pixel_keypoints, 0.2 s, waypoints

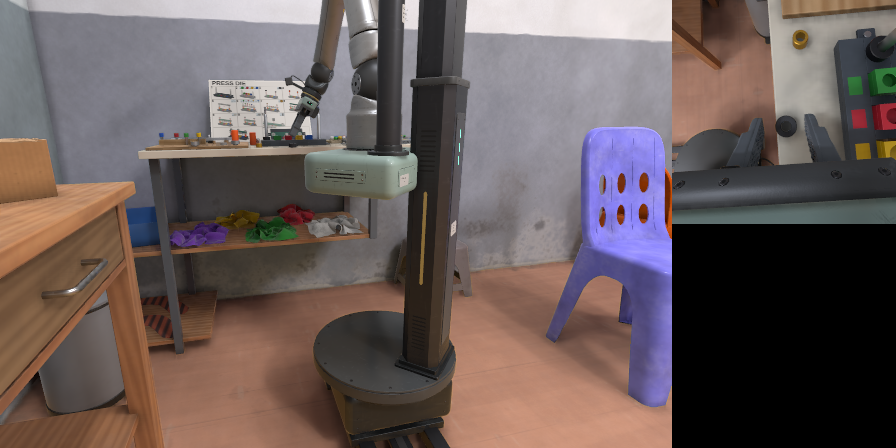R -148 -315 1283, -46 88 12, -24 -25 94, 43. Base. Camera 876, -1 -97 -26

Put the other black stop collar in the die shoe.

R472318501458366502455365502 B500500500
